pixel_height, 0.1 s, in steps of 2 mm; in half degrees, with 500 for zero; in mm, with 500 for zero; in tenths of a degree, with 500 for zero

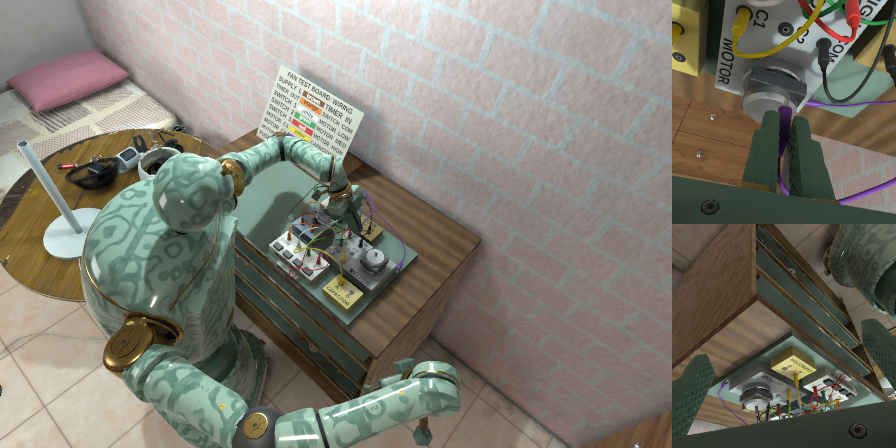R 187 887 307, -13 92 37, -95 0 -32, 110. L 134 979 792, 43 86 -28, 55 -1 83, 9. Base. Camera 1948, 6 77 63, 100 -7 0

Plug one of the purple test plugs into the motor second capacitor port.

R393381531 L352235468497511495491
